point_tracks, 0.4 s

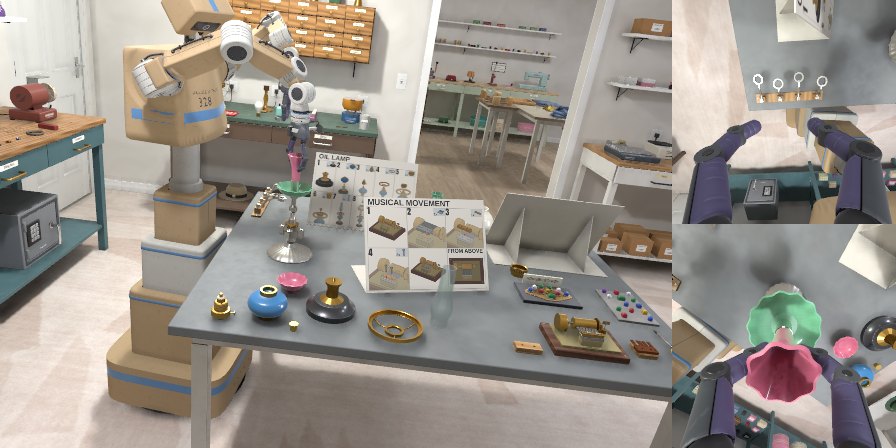R -129 -187 1685, -11 92 37, 58 36 -73, 22, tips 0 -21 145, 0 19 145. L -205 -439 2102, -10 92 37, -8 36 -93, 52, tips 0 35 145, 0 -34 146. Base. Camera 766, 10 -93 -36
0: (298.3, 129.1, 1.641)
1: (292.0, 163.8, 1.700)
2: (298.8, 167.4, 1.669)
3: (0.000, -0.021, 0.145)
4: (0.000, 0.019, 0.145)
10: (286.7, 84.9, 2.058)
11: (283.2, 116.6, 2.068)
12: (286.1, 113.6, 2.135)
13: (0.000, 0.035, 0.145)
14: (0.000, -0.034, 0.146)
base: (0.000, 0.000, 0.000)

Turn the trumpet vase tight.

0: (298.2, 128.9, 1.640)
1: (296.5, 164.4, 1.697)
2: (294.3, 166.5, 1.671)
3: (0.000, 0.006, 0.132)
4: (0.000, -0.017, 0.125)
10: (286.6, 84.9, 2.058)
11: (283.1, 116.5, 2.069)
12: (286.1, 113.6, 2.135)
